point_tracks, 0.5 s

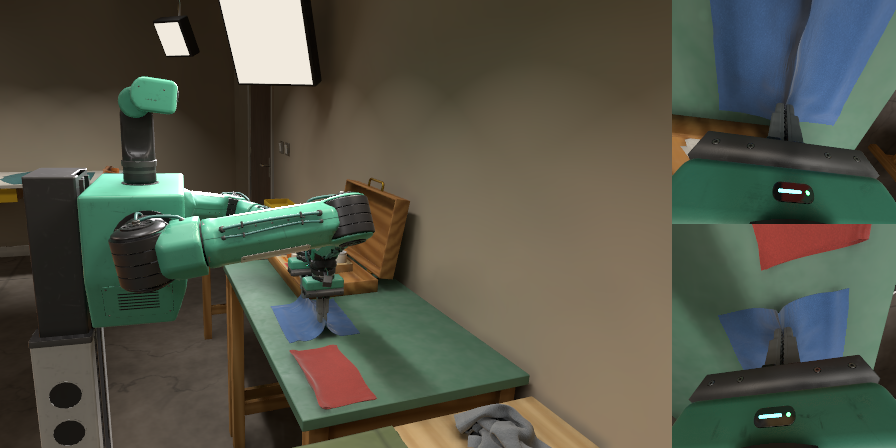R -40 269 1434, -3 97 23, -95 5 -32, 2. L -98 226 1608, -4 97 23, -94 4 -33, 2. Base. Camera 648, 3 -97 -24
0: (322.2, 277.0, 1.407)
1: (324.9, 316.0, 1.438)
2: (317.5, 316.8, 1.431)
10: (305.5, 257.6, 1.580)
11: (301.3, 293.4, 1.604)
12: (308.0, 292.8, 1.612)
base: (0.000, 0.000, 0.000)

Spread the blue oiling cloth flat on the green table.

0: (329.6, 257.1, 1.400)
1: (332.4, 296.8, 1.431)
2: (324.5, 297.5, 1.424)
10: (312.4, 239.6, 1.573)
11: (307.8, 275.9, 1.597)
12: (315.0, 275.3, 1.605)
